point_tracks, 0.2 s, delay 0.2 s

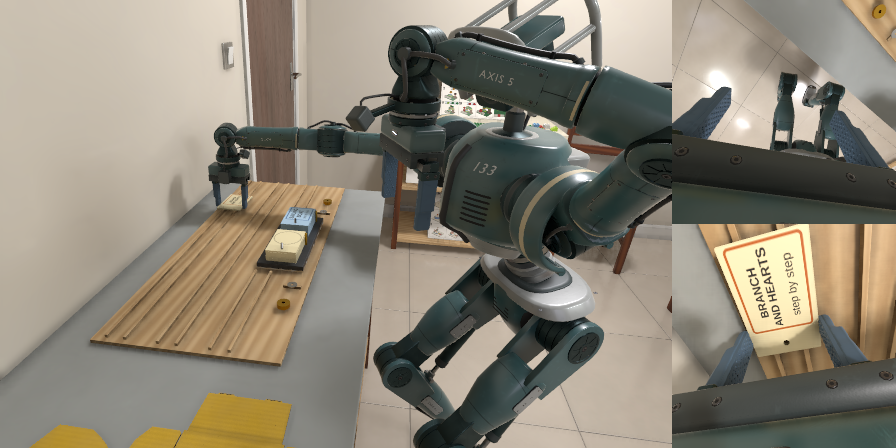R -318 -64 1341, -3 90 43, 99 10 -13, 73. L 100 -29 645, -2 90 43, -27 -42 86, 110. Base. Camera 560, 2 -90 -43
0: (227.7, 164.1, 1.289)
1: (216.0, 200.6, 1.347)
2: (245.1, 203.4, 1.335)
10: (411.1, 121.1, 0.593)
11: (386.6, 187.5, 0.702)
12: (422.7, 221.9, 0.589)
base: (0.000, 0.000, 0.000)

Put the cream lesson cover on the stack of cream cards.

0: (231.1, 153.2, 1.243)
1: (220.4, 191.7, 1.299)
2: (247.3, 194.2, 1.289)
10: (411.1, 121.1, 0.593)
11: (386.6, 187.4, 0.702)
12: (422.8, 221.8, 0.589)
